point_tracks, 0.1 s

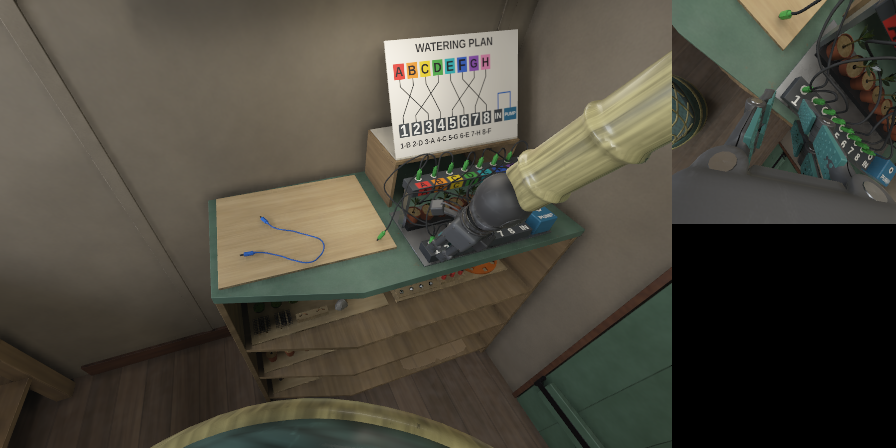R 250 48 696, -8 37 92, 73 -61 31, 33. Base. Camera 1519, 0 -72 -70
0: (468.7, 224.9, 0.585)
1: (436.2, 251.3, 0.688)
2: (450.4, 236.8, 0.704)
base: (0.000, 0.000, 0.000)

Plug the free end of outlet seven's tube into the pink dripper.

0: (464.8, 227.5, 0.582)
1: (430.3, 251.7, 0.687)
2: (448.3, 236.0, 0.704)
